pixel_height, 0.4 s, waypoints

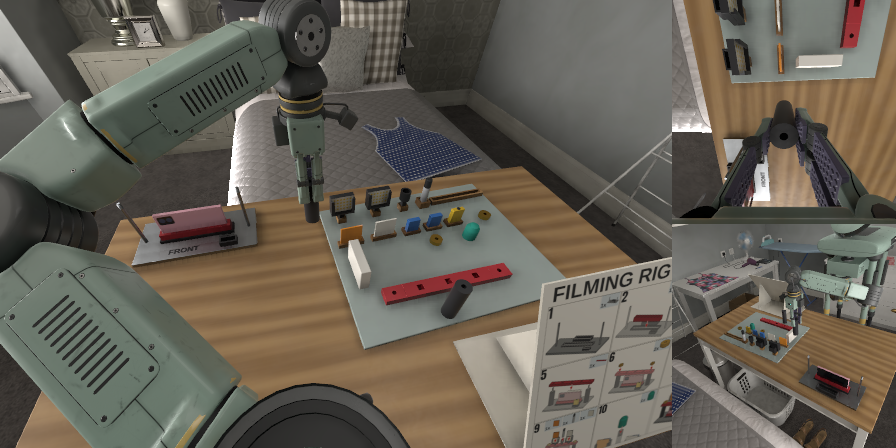R -50 326 413, 0 100 0, 22 0 -98, 27. Base. Head -12 46. Camera 531, 0 72 70, 100 0 0

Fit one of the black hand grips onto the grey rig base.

R227172229500500501491 B500500500
